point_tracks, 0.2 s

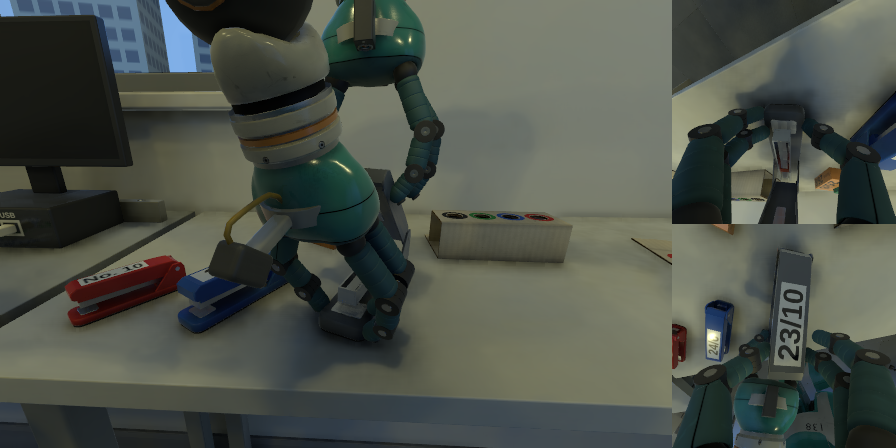R 30 -39 275, 0 99 16, 97 3 -22, 38, tips 0 -22 145, 12 39 147, -12 26 150. L 8 72 262, 22 80 55, -86 -11 50, 37, tips 0 28 145, 12 -28 147, -12 -23 145. Base. Head -15 18. Camera 170, 0 -95 -31
0: (369.6, 39.0, 0.256)
1: (337.0, 180.8, 0.282)
2: (400.0, 180.8, 0.269)
3: (0.000, -0.022, 0.145)
4: (0.012, 0.039, 0.147)
5: (-0.012, 0.026, 0.150)
10: (306.8, 185.3, 0.196)
11: (317.8, 297.8, 0.276)
12: (374.7, 313.7, 0.248)
13: (0.000, 0.028, 0.145)
14: (0.012, -0.028, 0.147)
15: (-0.012, -0.023, 0.145)
base: (0.000, 0.000, 0.000)
head: (-0.263, 0.314)

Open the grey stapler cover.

0: (378.6, 19.2, 0.271)
1: (354.4, 155.6, 0.294)
2: (399.3, 154.7, 0.285)
3: (0.000, -0.011, 0.141)
5: (-0.012, 0.009, 0.146)
10: (307.6, 187.8, 0.196)
11: (324.2, 301.8, 0.272)
12: (366.4, 314.0, 0.251)
13: (0.000, 0.011, 0.140)
14: (0.012, -0.014, 0.142)
15: (-0.012, -0.017, 0.144)
